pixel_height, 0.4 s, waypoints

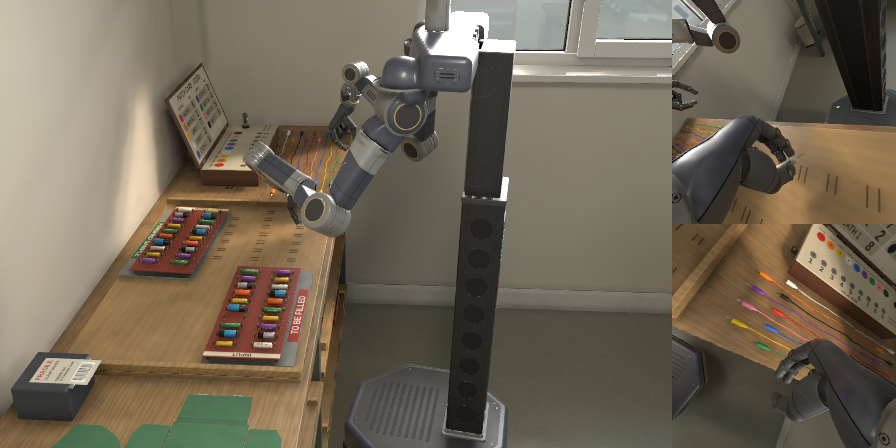R 37 830 2253, 41 90 -11, -88 43 22, 20, tips 15 30 124, 24 64 125, 6 64 125, -10 40 66, -21 39 59. L -108 902 1851, 0 100 1, -80 0 -60, 8, tips 15 -35 124, 24 -58 125, 7 -59 125, -10 -41 60, -22 -41 54. Base. Camera 965, 0 44 90, 100 1 0

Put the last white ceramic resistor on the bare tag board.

R349144134500500500499t500499500i500500500m500502500r500500499l500500500 L291217099502483498492t501496499i499502500m499503499r500500500l500500500 B500500499
